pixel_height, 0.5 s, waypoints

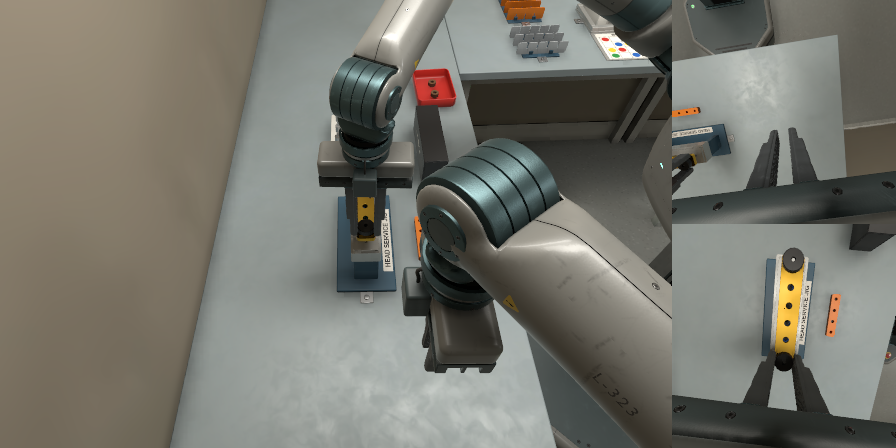R 18 585 441, 0 100 0, 100 0 -7, 26. L 85 490 190, 0 100 0, -1 0 -100, 16. Base. Camera 729, -4 79 61, 100 5 0

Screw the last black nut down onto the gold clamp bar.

R364224147500520500474 L434350240 B500500500
